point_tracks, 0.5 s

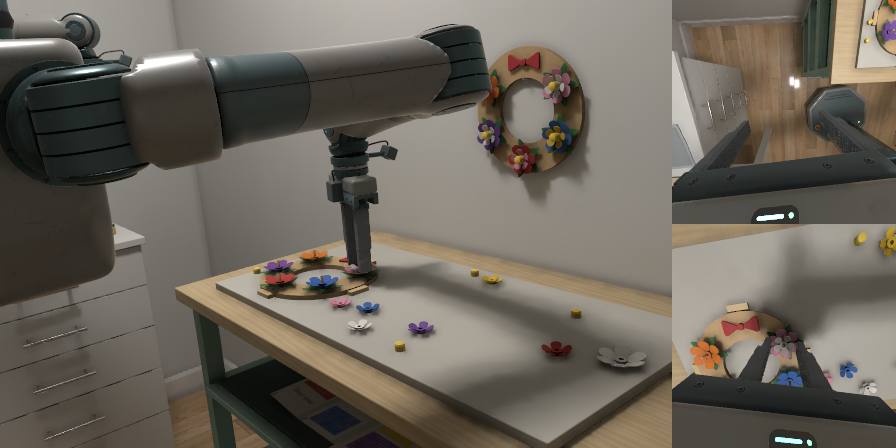R 43 71 1174, 10 97 23, 33 19 -92, 46. L -508 -149 1360, 9 97 23, 67 11 -73, 128. Base. Camera 401, -9 -97 -23
0: (352.4, 198.1, 1.147)
1: (351.8, 256.5, 1.205)
2: (364.8, 265.1, 1.144)
10: (91.0, 98.4, 1.333)
11: (115.1, 155.5, 1.306)
12: (88.1, 153.4, 1.415)
base: (0.000, 0.000, 0.000)

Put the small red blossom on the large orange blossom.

0: (366.5, 185.3, 1.101)
1: (365.2, 246.5, 1.159)
2: (379.5, 254.9, 1.098)
10: (91.1, 98.4, 1.333)
11: (115.2, 155.6, 1.306)
12: (88.2, 153.4, 1.415)
